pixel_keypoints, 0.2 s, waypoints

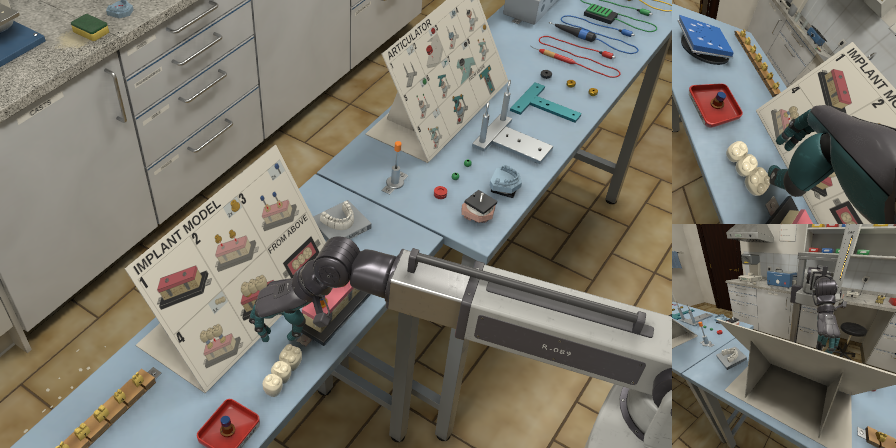R -108 205 1519, 1 70 72, -99 -8 10, 31, tips 15 24 122, 24 71 122, 6 71 123, -8 31 78, -18 32 70. Base. Camera 2227, -1 -70 -71

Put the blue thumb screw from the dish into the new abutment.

R420630480437693481412689480t500500500i500499501m500500500r500501499l500500500 B500500500
